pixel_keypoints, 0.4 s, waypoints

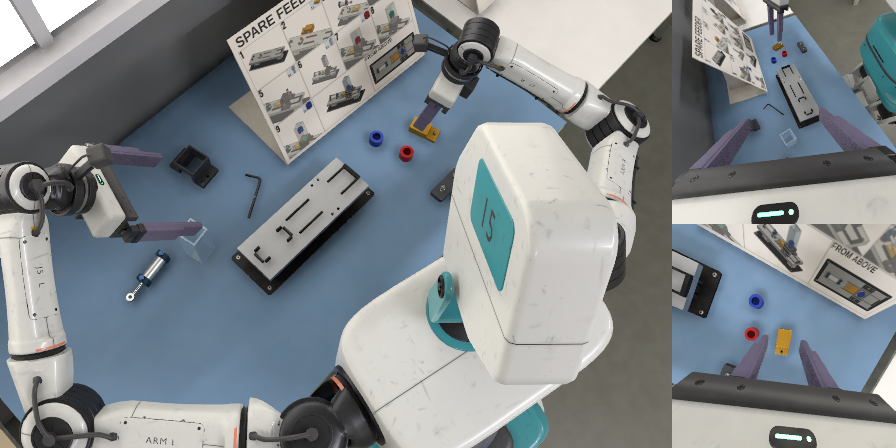R 188 -231 1317, -20 30 93, 46 -81 36, 58. L -259 -48 1006, 51 -2 86, 53 79 -30, 128. Base. Camera 1197, 4 -38 -92

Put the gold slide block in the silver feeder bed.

R604311542576371539591330538 L274450500 B500500500
